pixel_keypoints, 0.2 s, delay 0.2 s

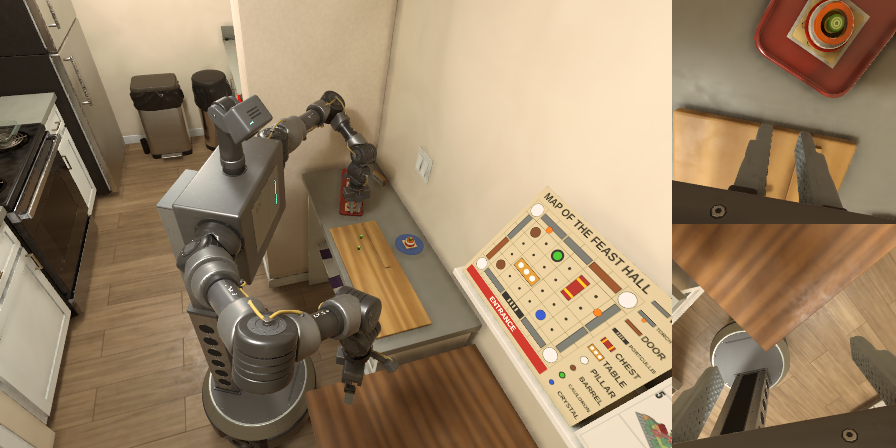R 42 385 985, -4 72 69, -19 67 -72, 110. L 84 -64 1722, -4 72 69, 96 -17 23, 21. Base. Camera 1217, 4 -72 -69

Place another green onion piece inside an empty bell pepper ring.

R519690500519690500511763500 L523469455525500458515502457 B500500500
